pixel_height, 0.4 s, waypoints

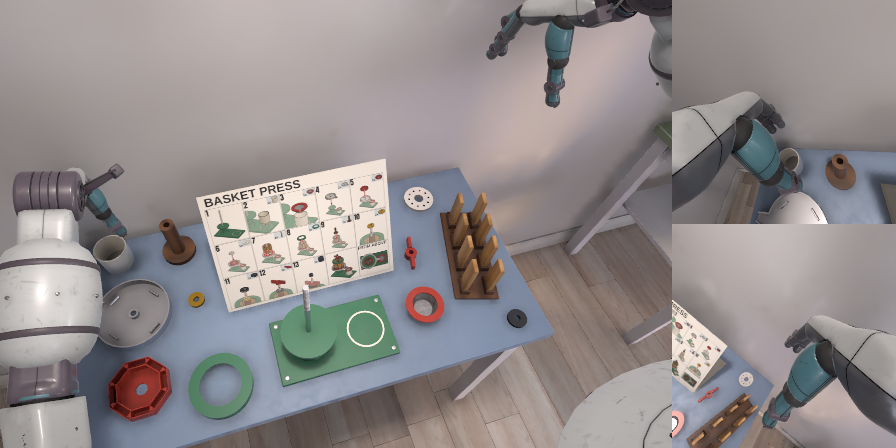R 335 485 646, 0 100 0, -48 0 88, 119, tips 21 -14 152, 30 130 154, 6 130 155. L -467 782 548, 12 99 11, 69 0 -72, 96, tips 22 0 154, 30 -117 155, 6 -116 154. Base. Camera 1018, 2 83 56, 100 -3 0

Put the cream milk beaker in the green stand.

R523071533 L102241095517466489499t500500500m500500500 B500500500
